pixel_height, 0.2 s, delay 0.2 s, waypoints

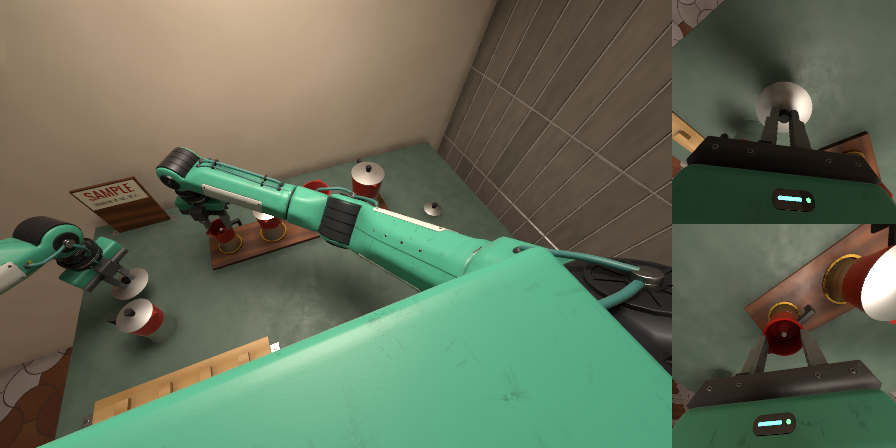R -332 594 415, 0 100 1, 100 0 -3, 48. L -542 624 261, 0 100 1, 34 -1 94, 16. Base. Camera 719, 0 82 57, 100 0 0

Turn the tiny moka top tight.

R221229096499517501500 L124279095500501500491 B500500500
